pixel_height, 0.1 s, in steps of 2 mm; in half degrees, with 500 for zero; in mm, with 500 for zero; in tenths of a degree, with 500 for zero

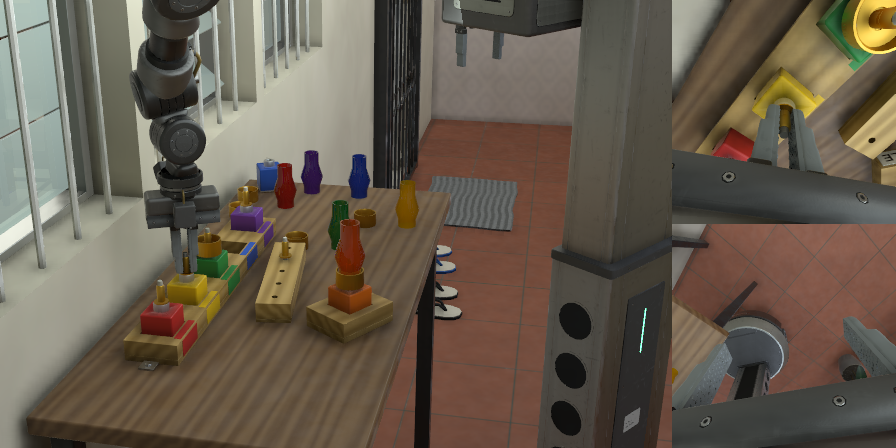R 321 454 2159, 0 100 0, 76 0 65, 110. L -242 618 1392, 0 100 -1, 97 0 25, 11. Base. Camera 1511, 0 37 93, 100 1 0

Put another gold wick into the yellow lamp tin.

R478056529 L185263446500500499515 B500500500
